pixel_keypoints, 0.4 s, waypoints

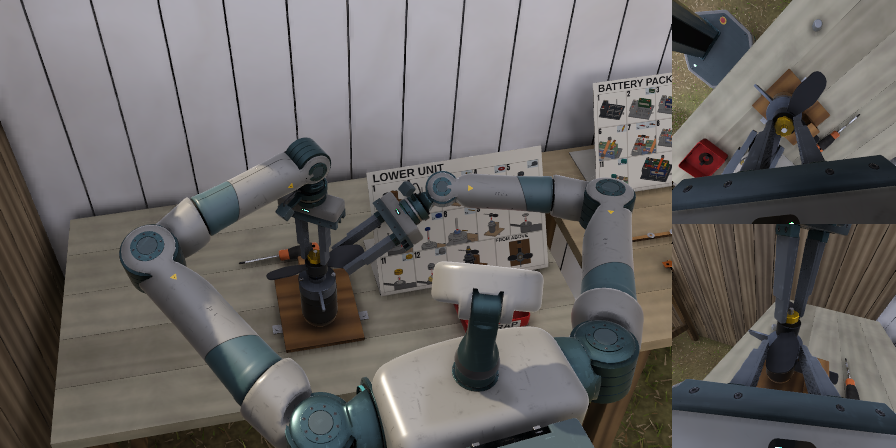R 18 74 1711, -82 58 5, -40 -63 67, 54. L -44 65 1668, 4 71 70, -91 -27 32, 34. Camera 2287, -3 -71 -70

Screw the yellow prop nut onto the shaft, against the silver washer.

R552501500513564502502534499 L475483499475541497482546502
